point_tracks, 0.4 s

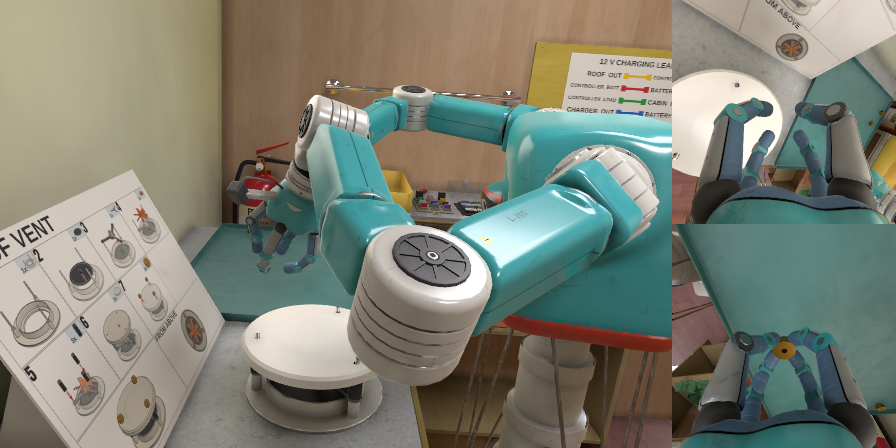R 12 43 1061, -5 96 29, -56 -26 79, 17, tips 0 -15 123, 16 0 123, 0 16 123, -15 0 123. L -88 46 735, -39 74 55, -85 -52 9, 37, tips 0 25 123, 25 0 123, 0 -25 123, -25 0 123. Base. Camera 454, 6 -96 -29
0: (344.2, 186.9, 1.026)
1: (346.3, 246.7, 1.046)
2: (336.0, 241.3, 1.076)
3: (0.000, -0.015, 0.123)
4: (0.016, 0.000, 0.123)
5: (0.000, 0.016, 0.123)
6: (-0.015, 0.000, 0.123)
10: (303.7, 189.6, 0.669)
11: (256.6, 244.6, 0.738)
12: (290.2, 265.6, 0.732)
13: (0.000, 0.025, 0.123)
14: (0.025, 0.000, 0.123)
15: (0.000, -0.025, 0.123)
16: (-0.025, 0.000, 0.123)
base: (0.000, 0.000, 0.000)

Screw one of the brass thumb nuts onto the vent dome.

0: (328.4, 179.3, 0.987)
1: (331.2, 239.5, 1.020)
2: (320.1, 238.3, 1.024)
3: (0.000, -0.001, 0.114)
4: (-0.008, 0.000, 0.109)
5: (0.000, -0.005, 0.111)
6: (0.006, 0.000, 0.110)
10: (303.8, 189.4, 0.669)
11: (256.6, 244.3, 0.738)
12: (290.4, 265.4, 0.732)
14: (0.026, 0.000, 0.124)
